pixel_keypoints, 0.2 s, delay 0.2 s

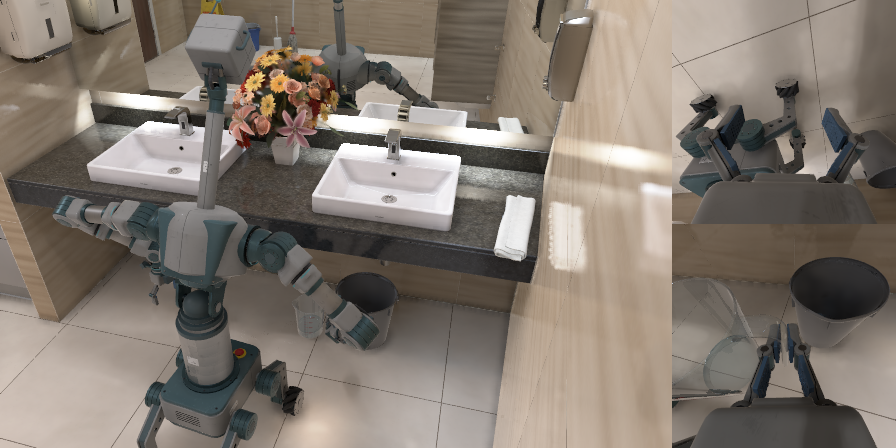R -8 349 2122, -5 -16 99, 100 4 6, 8. L -665 284 2091, 0 83 55, 55 -46 70, 96. Base. Camera 1842, 0 -83 -56

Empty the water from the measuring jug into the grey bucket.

R497643499495628499499628499 L325570500341594500318619500 B504497500
